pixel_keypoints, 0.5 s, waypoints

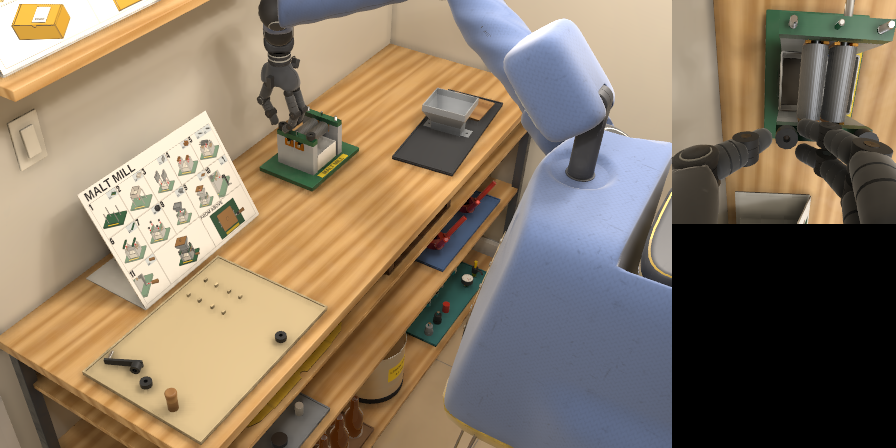R -147 -279 2180, -1 78 63, 83 36 -43, 26, tips 0 -25 176, 15 24 178, -15 24 178. Base. Camera 1297, 1 -78 -63

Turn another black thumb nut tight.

R444287499438348492452344506t500500500i500500500m500500500 B500500500
